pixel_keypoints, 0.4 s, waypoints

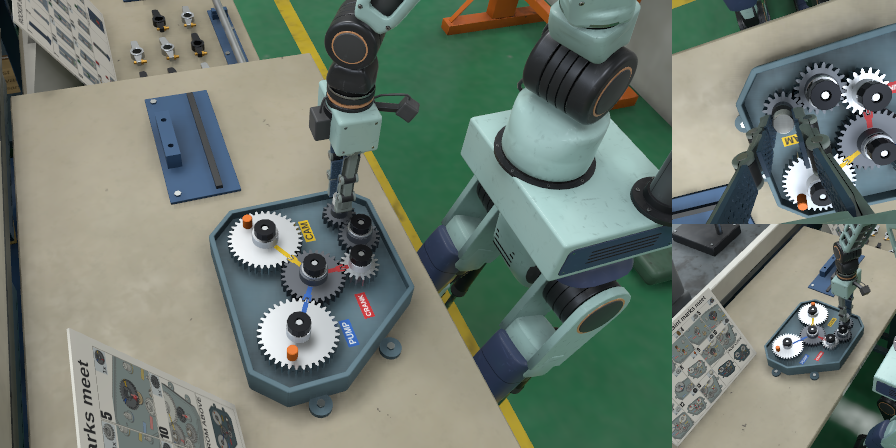R 6 -48 1008, -7 65 75, 31 73 -61, 23. Base. Camera 828, 7 -65 -75

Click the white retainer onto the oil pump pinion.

R508373511500450506506471514
